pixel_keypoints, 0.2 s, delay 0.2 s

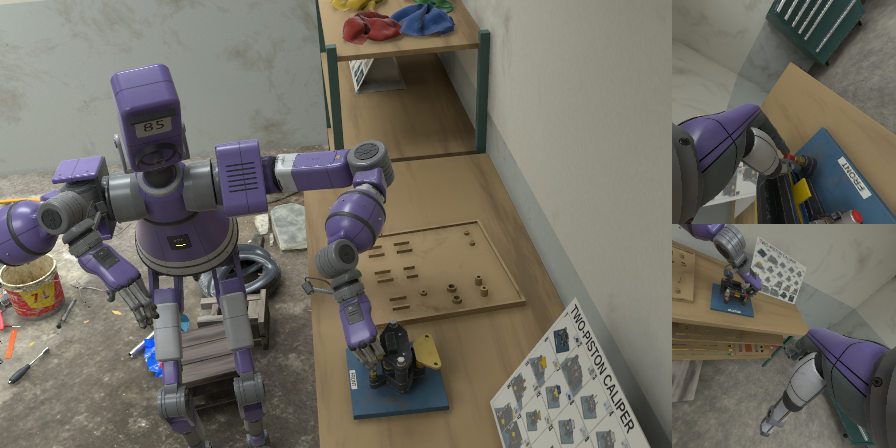R -399 160 1486, 8 83 55, 83 25 -50, 96, tips 15 -12 123, 21 106 124, 4 106 125, -13 107 122. L 73 281 1544, 41 78 48, -5 -50 86, 2, tips 14 -34 125, 16 -57 126, 6 -44 67, -10 -42 60. Base. Camera 2014, -7 -83 -55

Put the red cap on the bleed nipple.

R281547500 L510642502533701500534709503t501494499i500505498m500500500r500500500 B500500500
